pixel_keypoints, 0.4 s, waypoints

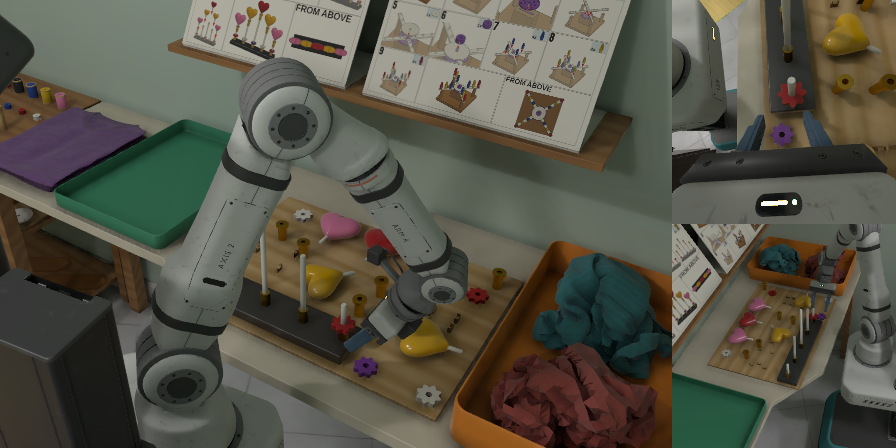R 44 186 1187, -51 50 70, 52 -46 72, 55. Base. Camera 1685, 2 -82 -57

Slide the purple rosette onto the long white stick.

R582666500520707500541667499
